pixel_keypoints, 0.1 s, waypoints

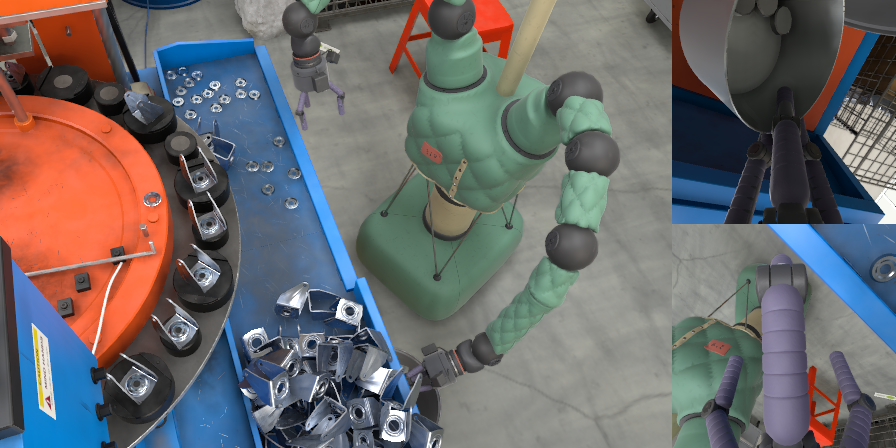R -43 -261 1443, 14 73 67, -99 8 12, 102. L 143 401 1446, -90 42 9, 42 81 41, 10. Camera 1940, 6 -52 -85

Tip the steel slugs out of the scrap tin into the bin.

R473272500506335500457342500 L608729507565760501562753501
